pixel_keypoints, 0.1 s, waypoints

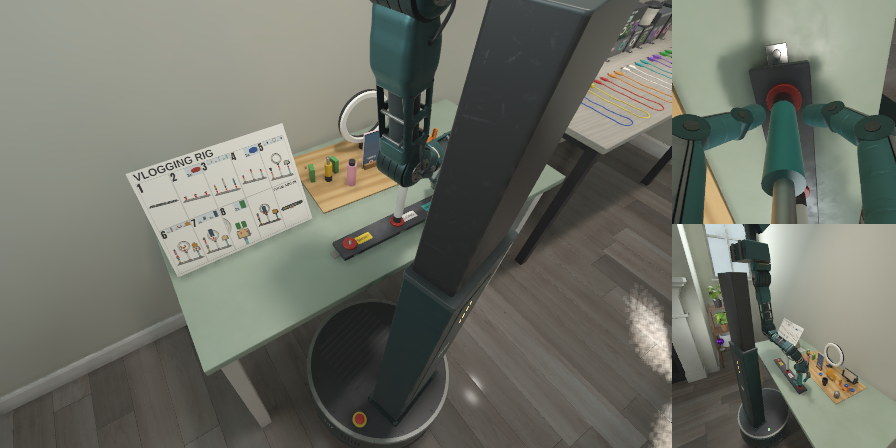R 340 -121 1115, 0 66 75, -12 75 -65, 37, tips 0 -27 152, 23 14 152, -23 13 152. Base. Camera 846, 0 -65 -76

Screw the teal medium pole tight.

R617394500606432498611448503t500500500i500500500m501499500 B500500500
